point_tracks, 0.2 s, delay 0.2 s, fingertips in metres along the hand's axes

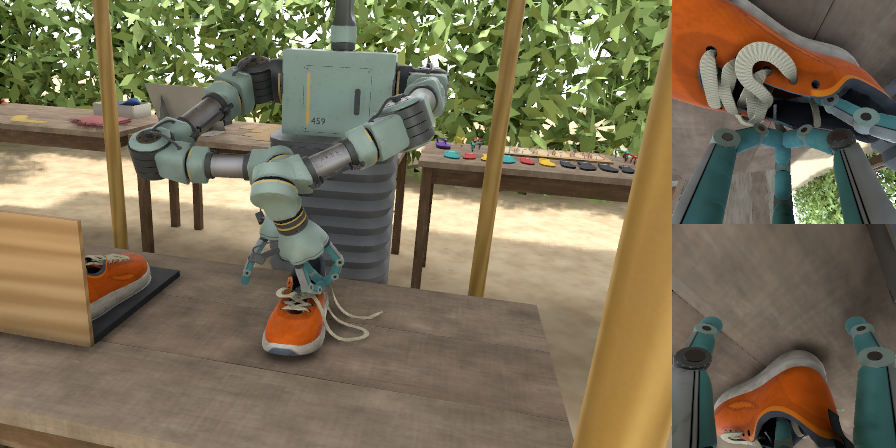R -113 115 1187, 1 97 26, 99 -4 13, 142, tips 0 -82 147, 71 41 147, -72 40 146. L -25 118 1072, 34 77 54, -61 -25 75, 0, tips 0 6 134, 6 -4 135, -5 -5 135. Base. Camera 535, 5 -95 -32
0: (281.0, 222.3, 1.157)
1: (245.1, 277.8, 1.176)
2: (319.9, 273.6, 1.198)
3 thumb: (0.000, -0.082, 0.147)
4 index: (0.071, 0.041, 0.147)
5 middle: (-0.072, 0.040, 0.146)
10: (299.1, 236.9, 1.007)
11: (319.3, 281.4, 1.080)
12: (325.3, 284.8, 1.065)
13 thumb: (0.000, 0.006, 0.134)
14 index: (0.006, -0.004, 0.135)
15 middle: (-0.005, -0.005, 0.135)
base: (0.000, 0.000, 0.000)

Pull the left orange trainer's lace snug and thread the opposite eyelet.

0: (280.9, 218.2, 1.153)
1: (244.9, 273.9, 1.173)
2: (319.9, 269.8, 1.195)
3 thumb: (0.000, -0.083, 0.147)
5 middle: (-0.072, 0.041, 0.147)
10: (297.5, 239.9, 1.010)
11: (317.8, 283.9, 1.083)
12: (323.8, 287.3, 1.068)
13 thumb: (0.000, -0.004, 0.127)
14 index: (-0.006, 0.003, 0.125)
15 middle: (0.007, 0.004, 0.124)
base: (0.000, 0.000, -0.001)
